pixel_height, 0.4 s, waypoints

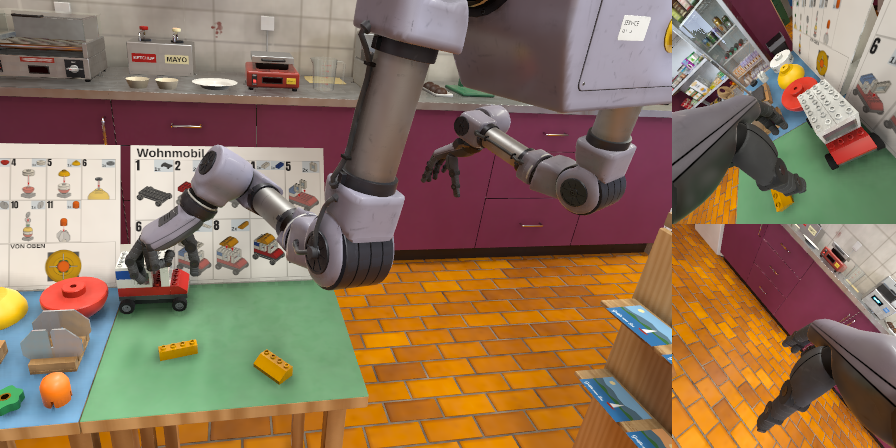R 315 448 1223, 0 100 0, -52 0 86, 96, tips 15 -12 123, 26 105 124, 5 106 125, -16 106 122, -40 102 103. L -272 484 765, 0 100 0, 96 -1 27, 75, tips 15 -1 125, 25 -92 126, 5 -92 125, -11 -40 66, -27 -38 60. Base. Camera 597, 3 43 90, 100 -7 0

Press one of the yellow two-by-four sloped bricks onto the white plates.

R440184148500500500500 L173316065500489500501t500500500i500500500m500500500r500500499l500500500 B500500500
